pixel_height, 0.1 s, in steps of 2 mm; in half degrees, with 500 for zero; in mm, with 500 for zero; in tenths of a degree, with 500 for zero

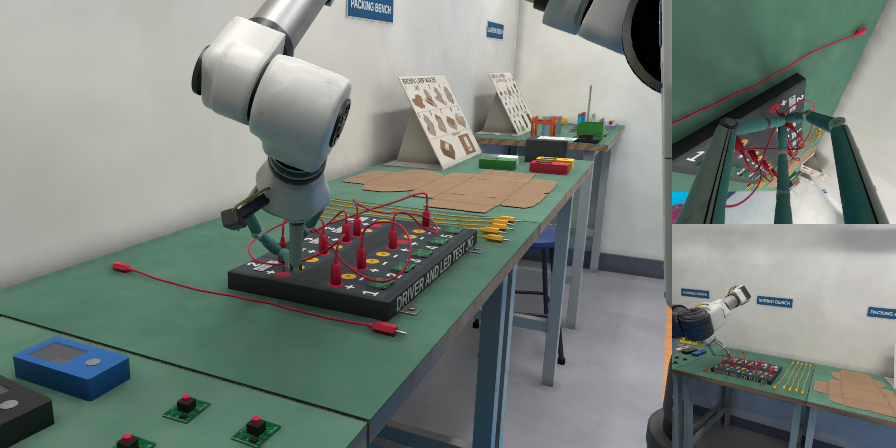R -67 238 793, -13 68 72, -20 -73 65, 2, tips 0 -4 197, 9 3 198, -9 3 198. Base. Camera 1102, 0 25 97, 100 -1 0

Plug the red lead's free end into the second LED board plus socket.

R283253429500500499498t500502499i486497495m514497495 B500500500
